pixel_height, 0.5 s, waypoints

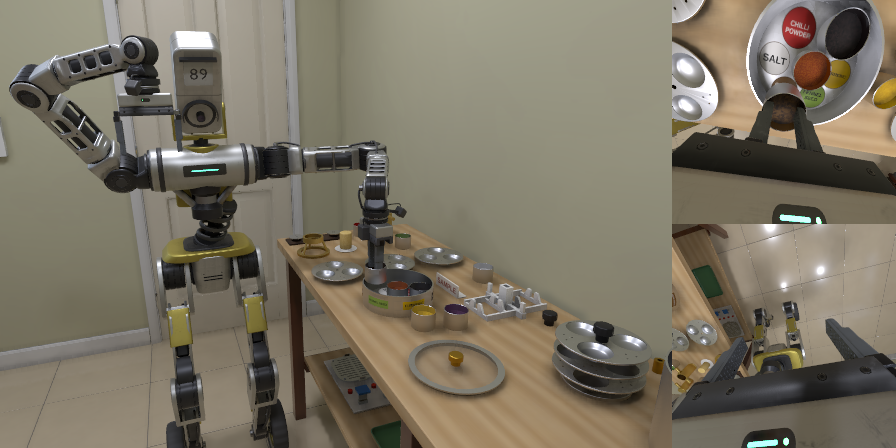R -425 125 1074, 0 100 0, -94 0 -33, 110. L 99 454 1160, 0 100 0, 34 0 -94, 30. Base. Camera 557, 0 28 96, 100 2 0

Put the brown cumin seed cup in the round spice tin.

R151147432 L374280056500500500505 B500500500
